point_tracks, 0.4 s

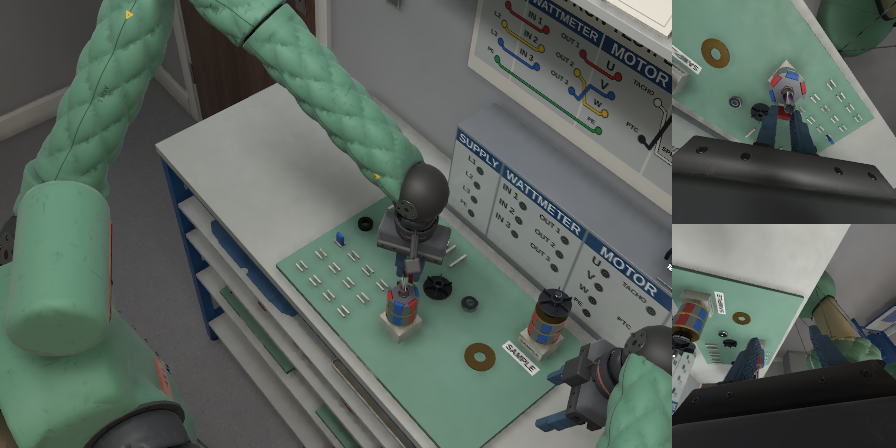R 315 258 1116, -42 42 80, -38 72 -58, 68. L 126 81 1322, 0 62 78, -94 -27 21, 18. Camera 1246, 0 -62 -78
0: (608.8, 378.4, 1.020)
1: (557.0, 374.4, 1.141)
2: (544.1, 426.3, 1.090)
10: (414.1, 227.3, 1.228)
11: (397.5, 267.0, 1.326)
12: (418.8, 273.3, 1.318)

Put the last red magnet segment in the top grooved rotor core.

0: (608.6, 378.5, 1.019)
1: (556.8, 374.5, 1.141)
2: (544.0, 426.5, 1.090)
10: (413.4, 230.9, 1.235)
11: (397.6, 270.3, 1.333)
12: (417.7, 276.2, 1.325)
